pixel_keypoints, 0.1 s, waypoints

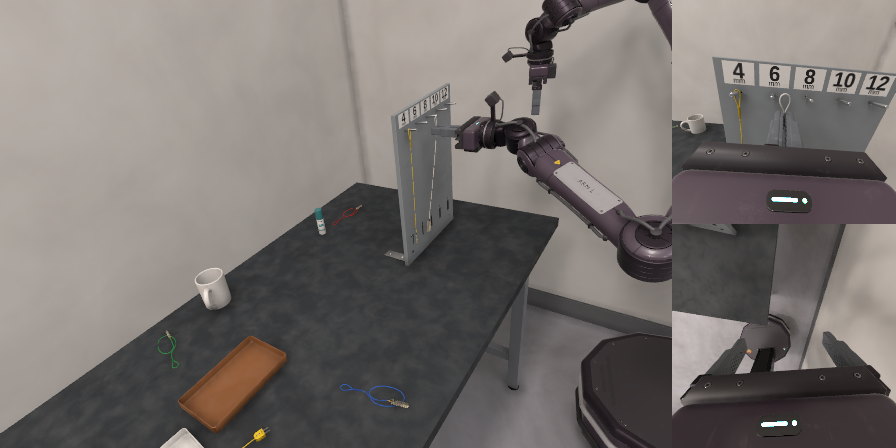R 602 -359 1240, 16 86 49, 40 -51 76, 110. L 262 -243 1065, -77 -21 61, 62 -47 63, 3. Base. Camera 736, -16 -86 -49

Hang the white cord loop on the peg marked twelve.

R701259501 L652356522608351518606353523
